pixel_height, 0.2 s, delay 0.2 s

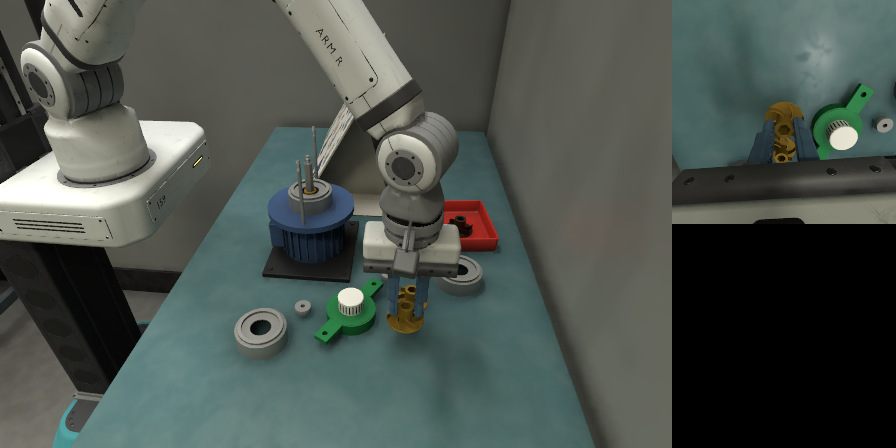R 81 422 410, 1 100 0, -99 1 14, 22. Base. Camera 491, -2 57 82, 100 3 0

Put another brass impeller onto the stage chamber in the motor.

R379236146500500500479 B500500500
